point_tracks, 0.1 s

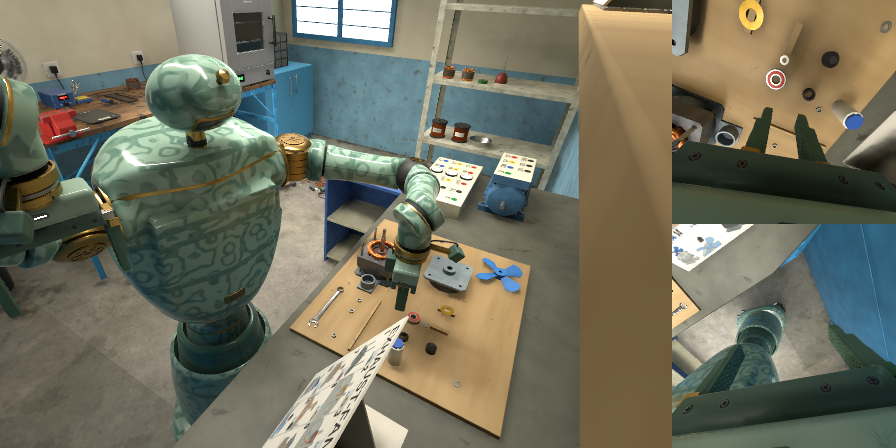R -333 72 442, -3 83 56, -72 37 -59, 110. L 140 158 747, -3 82 57, -31 53 -79, 31. Base. Camera 633, 3 -83 -56
0: (27.1, 197.0, 0.375)
1: (125.8, 258.0, 0.481)
2: (4.7, 306.2, 0.404)
10: (409.6, 253.8, 0.679)
11: (399.0, 306.0, 0.727)
12: (402.9, 289.4, 0.767)
base: (0.000, 0.000, 0.000)

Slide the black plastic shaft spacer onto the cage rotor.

0: (26.8, 197.1, 0.375)
1: (125.7, 258.1, 0.480)
2: (4.6, 306.4, 0.404)
10: (412.1, 276.6, 0.666)
11: (402.0, 328.5, 0.714)
12: (404.9, 310.3, 0.754)
